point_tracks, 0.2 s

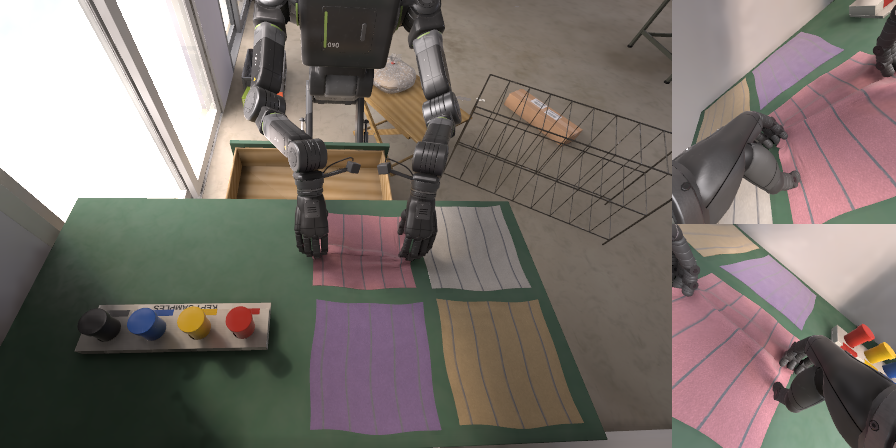R -38 43 803, 1 56 83, 7 83 -55, 29, tips 16 32 121, 21 75 125, 4 77 124, -12 77 122, -27 78 109. L 170 46 814, -13 55 82, 1 -83 56, 54, tips 15 -13 124, 21 -82 125, 4 -82 126, -13 -81 121, -27 -83 110. Base. Camera 1529, 6 -55 -83
0: (317.0, 212.3, 0.704)
1: (319.5, 231.8, 0.817)
2: (320.3, 248.5, 0.790)
3: (0.016, 0.032, 0.121)
4: (0.021, 0.075, 0.125)
5: (0.004, 0.077, 0.124)
6: (-0.012, 0.077, 0.122)
7: (-0.027, 0.078, 0.109)
10: (417.6, 214.0, 0.715)
11: (399.9, 229.0, 0.835)
12: (403.0, 253.8, 0.793)
13: (0.015, -0.013, 0.124)
14: (0.021, -0.082, 0.125)
15: (0.004, -0.082, 0.126)
16: (-0.013, -0.081, 0.121)
17: (-0.027, -0.083, 0.110)
base: (0.000, 0.000, 0.000)

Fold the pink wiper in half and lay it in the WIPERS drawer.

0: (316.9, 212.5, 0.704)
1: (319.2, 228.3, 0.824)
2: (320.4, 252.3, 0.785)
3: (0.015, 0.013, 0.124)
4: (0.021, 0.081, 0.126)
5: (0.004, 0.081, 0.126)
6: (-0.012, 0.081, 0.122)
7: (-0.027, 0.083, 0.109)
10: (417.6, 214.2, 0.716)
11: (399.9, 229.3, 0.835)
12: (403.0, 253.7, 0.795)
13: (0.015, -0.013, 0.125)
14: (0.021, -0.084, 0.125)
15: (0.004, -0.078, 0.125)
